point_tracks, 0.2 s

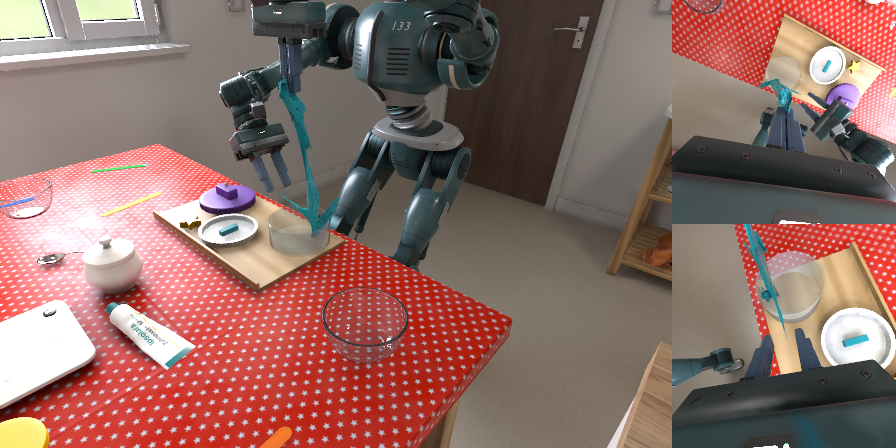R -123 -85 863, 40 92 -1, -76 32 -57, 31. L -72 -230 678, 0 87 49, -83 -27 48, 0. Base. Camera 1196, 0 -87 -50
0: (253.8, 130.4, 0.865)
1: (286.6, 179.2, 0.878)
2: (266.2, 185.7, 0.849)
10: (286.8, 1.1, 0.619)
11: (286.4, 83.0, 0.683)
12: (296.0, 84.3, 0.673)
base: (0.000, 0.000, 0.000)

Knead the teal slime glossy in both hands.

0: (257.3, 138.1, 0.863)
1: (290.0, 186.9, 0.876)
2: (269.7, 193.7, 0.847)
10: (286.8, 1.0, 0.619)
11: (285.8, 82.8, 0.683)
12: (296.7, 84.3, 0.672)
